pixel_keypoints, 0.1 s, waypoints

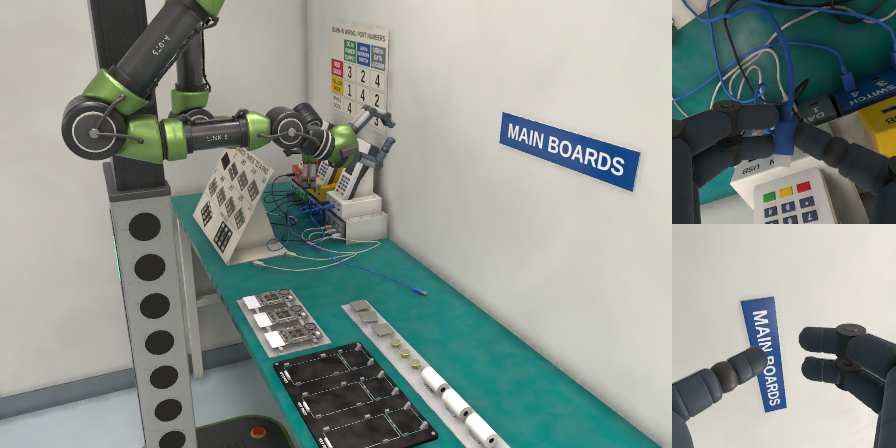R 119 -194 1257, 92 -31 24, -18 -88 -43, 21, tips 0 -20 129, 12 18 131, -12 19 131. L -74 -112 1870, 0 94 34, 14 -34 93, 9, tips 0 14 128, 12 -12 130, -12 -12 130. Base. Camera 1557, 0 -93 -38

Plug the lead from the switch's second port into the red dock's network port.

R503384500557376501554344499t500499500i500500500m500500500 L462379544463432541461435546t500494497i500505497m500504498 B500500499
